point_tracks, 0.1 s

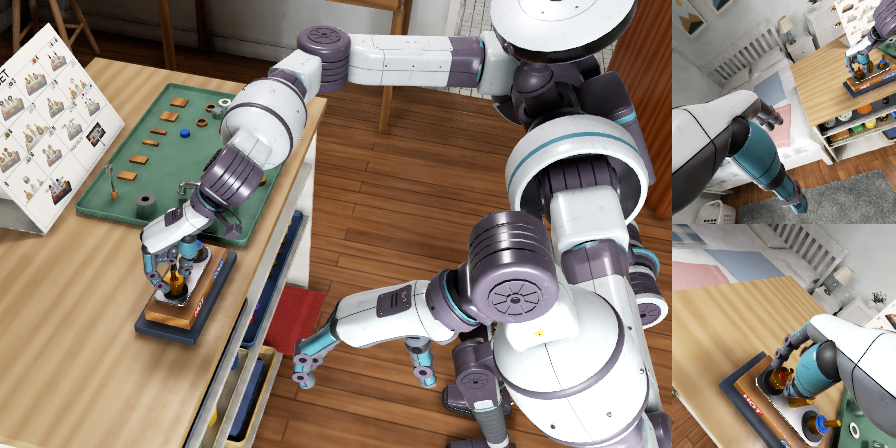R -301 98 1300, -6 72 69, -99 4 -14, 1, tips 3 43 153, 40 75 154, 9 55 87. L 39 176 837, -7 72 69, 100 9 1, 119, tips 21 14 152, 30 -130 154, 6 -130 154. Camera 1927, 6 -73 -68
0: (166.7, 229.3, 1.217)
1: (179.1, 275.1, 1.302)
2: (167.4, 275.7, 1.299)
3: (0.003, 0.043, 0.153)
4: (0.040, 0.075, 0.154)
5: (0.009, 0.055, 0.087)
10: (378.5, 305.4, 0.754)
11: (424.9, 374.9, 0.837)
12: (309.6, 364.5, 0.836)
13: (0.021, 0.014, 0.152)
14: (0.030, -0.130, 0.154)
15: (0.006, -0.130, 0.154)

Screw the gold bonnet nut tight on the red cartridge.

0: (166.6, 229.4, 1.217)
1: (178.7, 275.2, 1.301)
2: (167.7, 275.8, 1.299)
3: (0.015, 0.048, 0.152)
4: (0.033, 0.069, 0.152)
5: (0.008, 0.055, 0.087)
10: (378.4, 305.5, 0.754)
11: (424.8, 375.1, 0.837)
12: (309.5, 364.5, 0.837)
